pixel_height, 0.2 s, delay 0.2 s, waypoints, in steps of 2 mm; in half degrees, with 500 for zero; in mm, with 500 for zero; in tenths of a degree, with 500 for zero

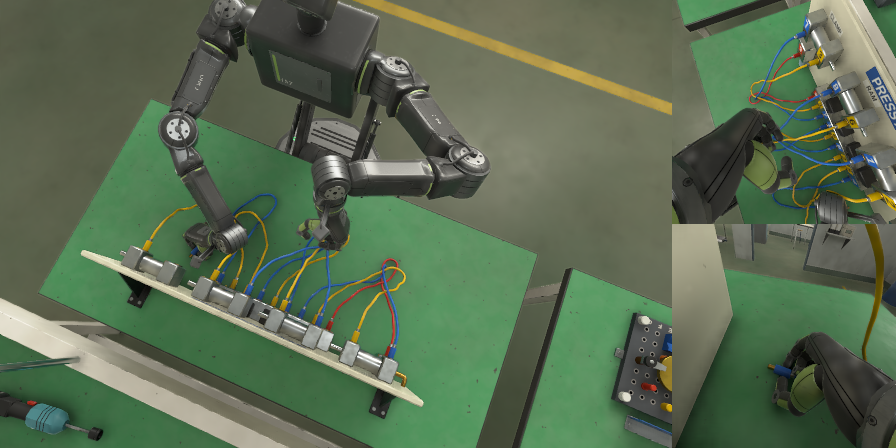R -411 1264 225, -29 90 -32, -74 0 67, 6, tips 18 31 106, 18 61 108, 7 44 74, -10 40 66, -21 39 60. L -55 953 192, -63 76 -15, -76 -57 32, 15, tips 17 -26 106, 17 -68 108, 6 -44 74, -10 -40 66, -21 -39 59. Base. Camera 2110, 0 97 24, 100 0 0

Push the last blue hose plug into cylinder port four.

R196251421499500500497t500504498i501494498m500501499r500500500l500500500 L310241578500500500501t500500500i500500500m499500500r500500499l500500500 B500500500
